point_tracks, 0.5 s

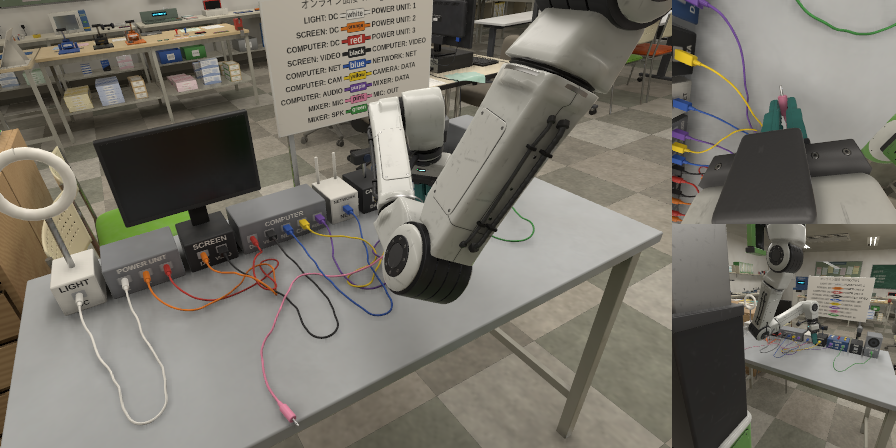R 197 -45 922, 17 72 67, 89 19 -42, 12. Base. Camera 1371, -7 -85 -53
0: (424.1, 156.6, 0.841)
1: (418.5, 201.2, 0.928)
2: (432.8, 203.6, 0.915)
base: (0.000, 0.000, 0.000)

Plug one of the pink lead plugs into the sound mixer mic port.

0: (439.8, 141.6, 0.914)
1: (428.0, 185.4, 0.998)
2: (439.3, 184.4, 0.998)
